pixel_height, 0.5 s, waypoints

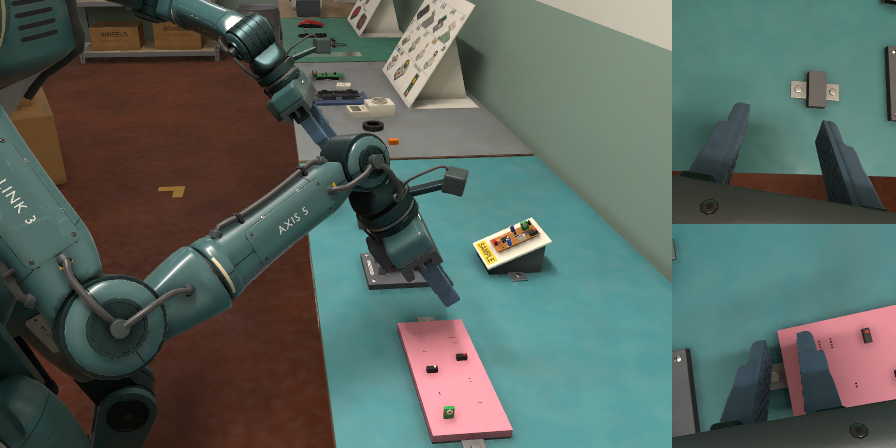R 139 426 643, 56 83 6, 10 0 -100, 20. L -9 361 987, 59 81 -3, -4 -1 -100, 50. Base. Camera 494, 0 46 89, 100 -1 0

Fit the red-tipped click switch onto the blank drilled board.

R465332051500500500501 L328140133 B500500500
